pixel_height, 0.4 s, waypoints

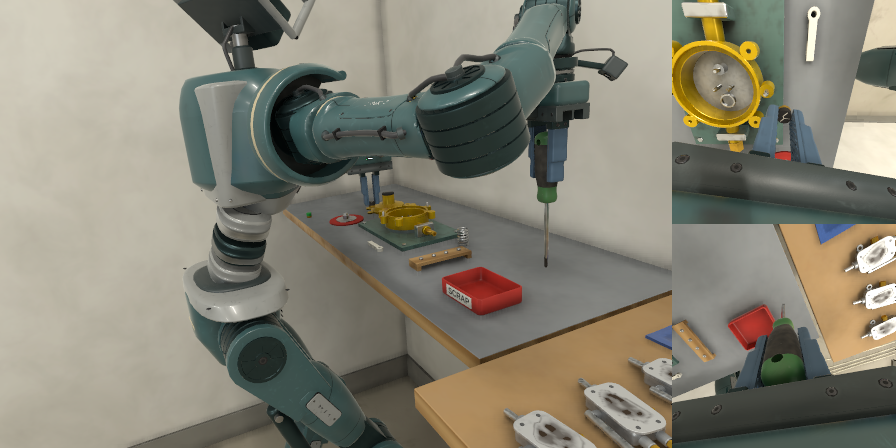R 286 150 652, -1 100 -2, 15 -2 -99, 32. L 57 282 1121, 0 100 0, -99 0 -15, 15. Base. Camera 380, -3 29 96, 99 11 0

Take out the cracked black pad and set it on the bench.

R545170230500500500468 L358227035499514500497
